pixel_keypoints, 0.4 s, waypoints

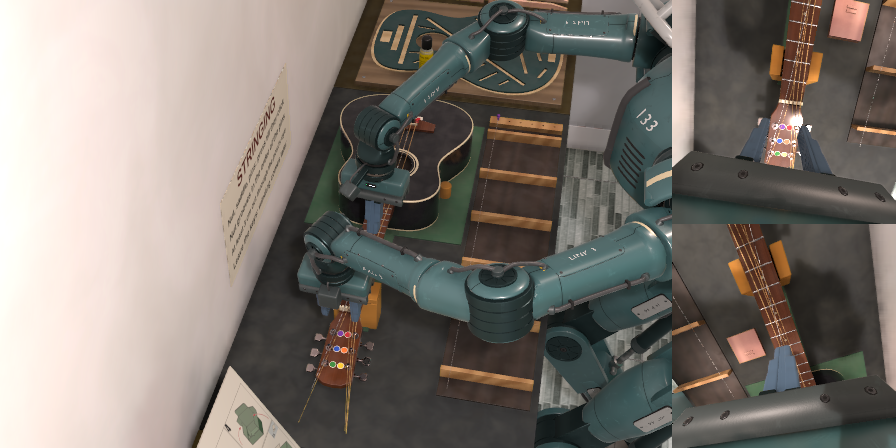R 67 2 1833, -1 77 64, -94 -22 25, 0. L 8 141 1687, 8 59 81, 95 19 -23, 40. Base. Camera 2086, -2 -73 -69

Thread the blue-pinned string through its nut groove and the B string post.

R527440498531531489516527489 L508532509527613500493605499 B500500500
